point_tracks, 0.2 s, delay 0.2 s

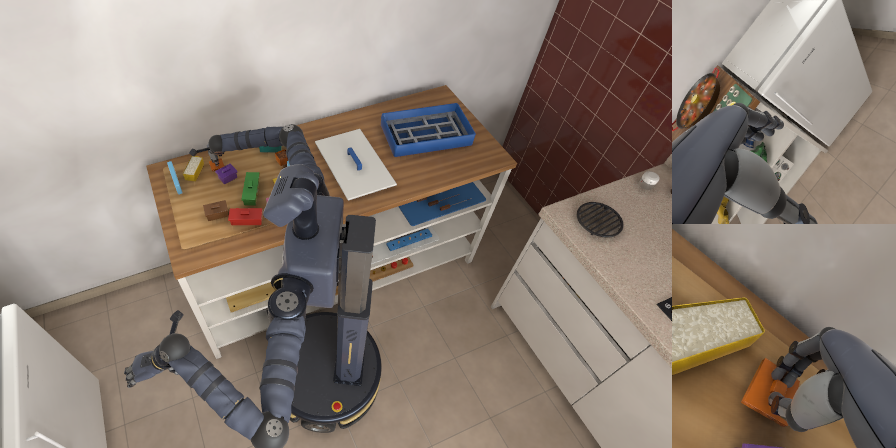R -534 -275 2130, -1 61 80, -40 -73 55, 12, tips 16 35 123, 24 63 125, 7 62 124, -10 40 62, -21 39 56. L -508 417 1349, -1 61 79, 100 -1 3, 96, tips 15 12 123, 21 -106 124, 4 -106 125, -13 -107 122, -28 -104 102. Base. Camera 1572, 1 -61 -79
0: (209.9, 141.2, 2.034)
1: (216.1, 163.5, 2.121)
2: (214.2, 158.8, 2.139)
3: (0.016, 0.035, 0.123)
4: (0.024, 0.063, 0.125)
5: (0.007, 0.062, 0.124)
6: (-0.010, 0.040, 0.062)
7: (-0.021, 0.039, 0.056)
10: (141.8, 354.3, 1.254)
11: (175.6, 370.5, 1.350)
12: (134.0, 371.4, 1.347)
13: (0.015, 0.012, 0.123)
14: (0.021, -0.106, 0.124)
15: (0.004, -0.106, 0.125)
16: (-0.013, -0.107, 0.122)
17: (-0.028, -0.104, 0.102)
base: (0.000, 0.000, 0.000)

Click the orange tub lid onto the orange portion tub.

0: (214.5, 129.5, 1.989)
1: (220.4, 152.0, 2.079)
2: (219.1, 149.1, 2.090)
3: (0.016, 0.041, 0.121)
4: (0.023, 0.059, 0.124)
5: (0.006, 0.060, 0.124)
6: (-0.010, 0.040, 0.058)
7: (-0.021, 0.040, 0.053)
10: (141.9, 354.3, 1.253)
11: (175.7, 370.6, 1.350)
12: (134.1, 371.5, 1.347)
